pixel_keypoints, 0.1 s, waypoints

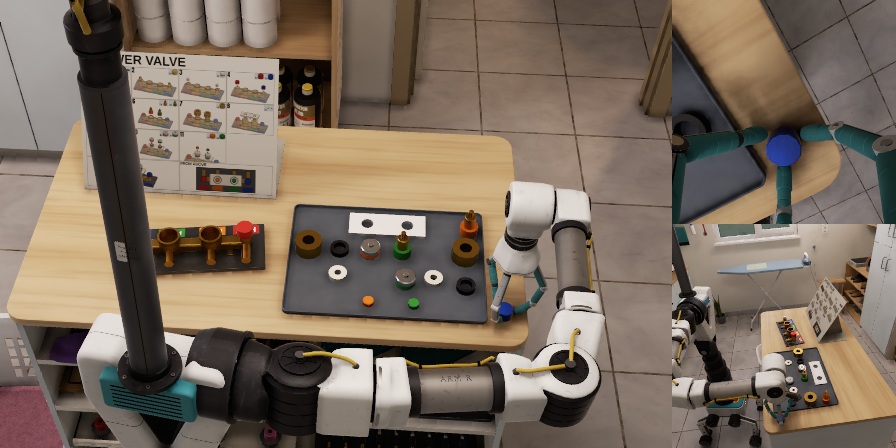R 327 165 1860, -1 68 74, 45 66 -60, 37, tips 0 -25 199, 22 12 199, -21 12 200. Base. Camera 1495, 1 -68 -74

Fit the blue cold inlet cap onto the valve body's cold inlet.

R676565500660613498674637502t500507500i495497500m506496500 B500500500
